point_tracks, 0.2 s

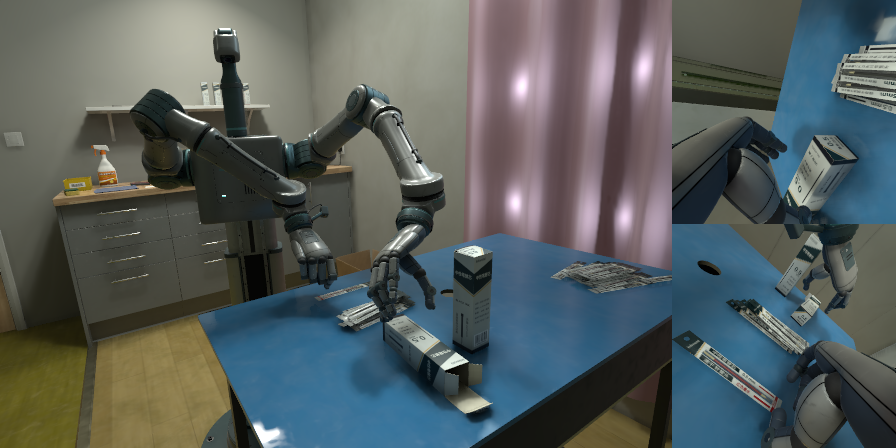R -33 142 840, 6 97 23, 50 17 -85, 17, tips 17 23 105, 17 73 105, 7 37 87, -8 31 78, -19 33 70. L 116 136 610, 28 90 -33, 92 -15 38, 70, tips 15 -5 122, 21 -90 123, 4 -90 123, -12 -91 119, -28 -91 104. Camera 357, -6 -97 -23
0: (316.5, 234.5, 0.812)
1: (316.3, 283.5, 0.855)
2: (324.1, 288.7, 0.824)
3: (0.017, 0.023, 0.105)
4: (0.017, 0.073, 0.105)
5: (0.007, 0.037, 0.087)
6: (-0.008, 0.031, 0.078)
7: (-0.019, 0.033, 0.070)
10: (382.3, 239.3, 0.650)
11: (428.8, 300.3, 0.627)
12: (382.3, 313.0, 0.594)
13: (0.015, -0.005, 0.122)
14: (0.021, -0.090, 0.123)
15: (0.004, -0.090, 0.123)
16: (-0.012, -0.091, 0.119)
17: (-0.028, -0.091, 0.104)

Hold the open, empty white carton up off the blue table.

0: (317.8, 245.2, 0.816)
1: (317.6, 293.3, 0.860)
2: (325.3, 298.9, 0.829)
3: (0.017, 0.022, 0.105)
4: (0.017, 0.074, 0.105)
7: (-0.018, 0.032, 0.071)
10: (383.5, 252.9, 0.653)
11: (429.7, 314.3, 0.630)
12: (383.2, 327.5, 0.597)
